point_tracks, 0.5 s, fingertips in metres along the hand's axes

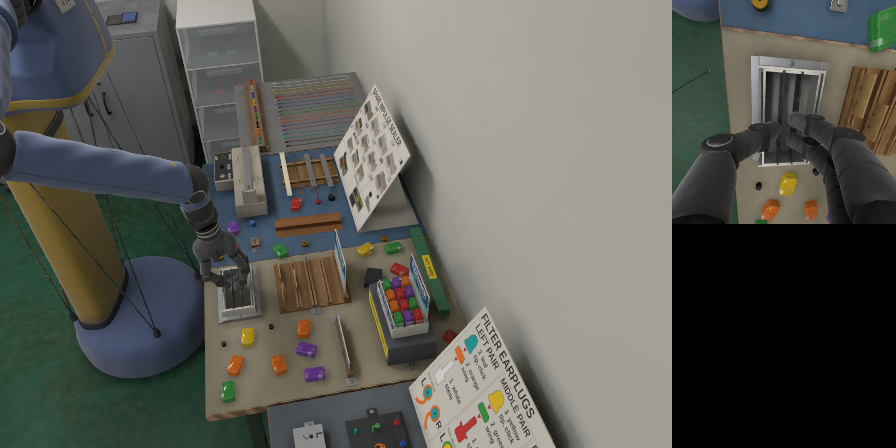R -281 154 1530, 19 74 65, 97 -26 2, 7, tips 0 -15 176, 15 14 178, -15 14 178. Base. Camera 1188, -3 -74 -67
0: (215.9, 248.7, 1.452)
1: (225.4, 281.7, 1.529)
2: (235.1, 279.1, 1.530)
3 thumb: (0.000, -0.015, 0.176)
4 index: (0.015, 0.014, 0.178)
5 middle: (-0.015, 0.014, 0.178)
base: (0.000, 0.000, 0.000)

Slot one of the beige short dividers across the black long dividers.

0: (246.6, 247.7, 1.430)
1: (251.2, 281.2, 1.509)
2: (263.9, 278.1, 1.510)
3 thumb: (0.000, -0.019, 0.176)
4 index: (0.015, 0.018, 0.178)
5 middle: (-0.015, 0.017, 0.178)
